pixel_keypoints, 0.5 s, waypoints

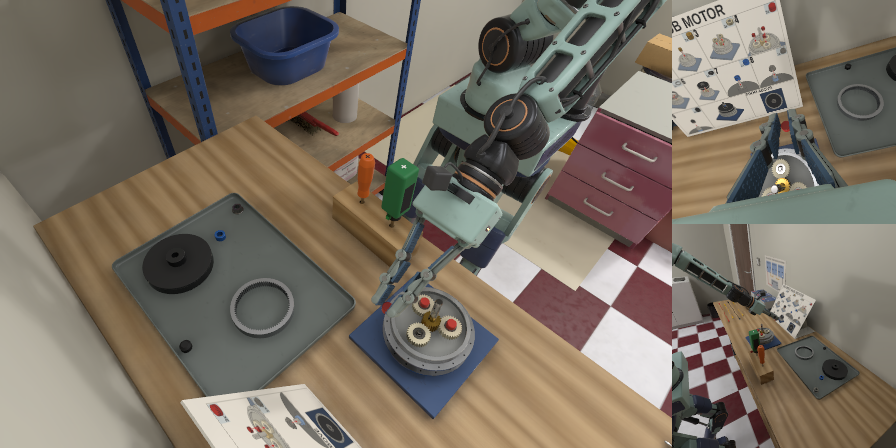R 78 104 573, -56 82 15, -69 -56 46, 15. Base. Camera 697, 2 -64 -77

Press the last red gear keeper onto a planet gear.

R641530563597632568586620556
